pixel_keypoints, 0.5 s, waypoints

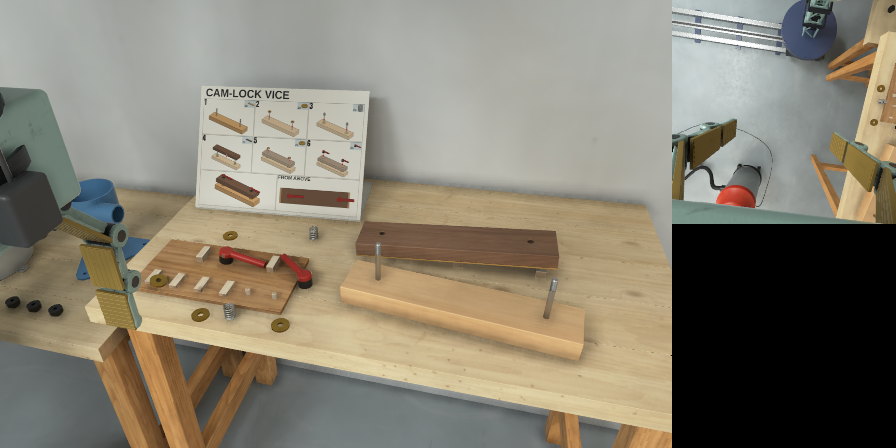R -225 141 422, 4 84 55, 27 -54 80, 168. Camera 1490, -4 -84 -55

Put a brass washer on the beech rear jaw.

R291512813297739834333588714
